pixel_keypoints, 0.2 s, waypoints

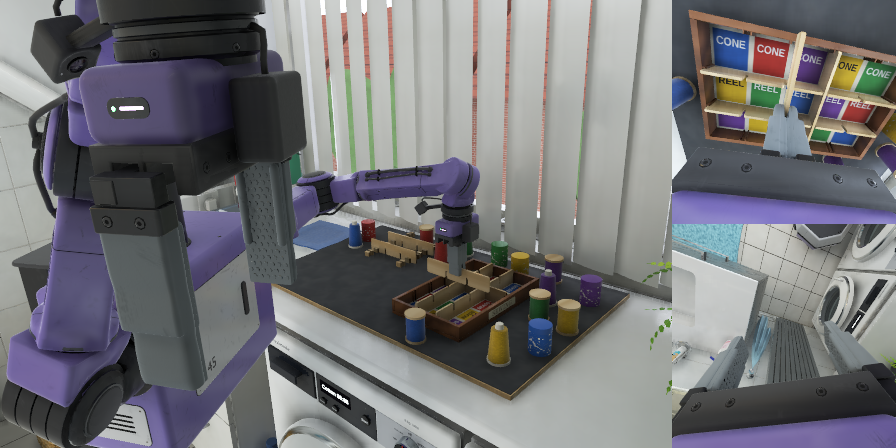R -55 41 284, 7 94 33, 32 -34 89, 94. L 271 100 1219, 7 94 34, 76 -27 59, 3. Base. Camera 622, -7 -94 -33

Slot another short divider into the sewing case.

R356259503 L621494496623568495619572498 B500500500
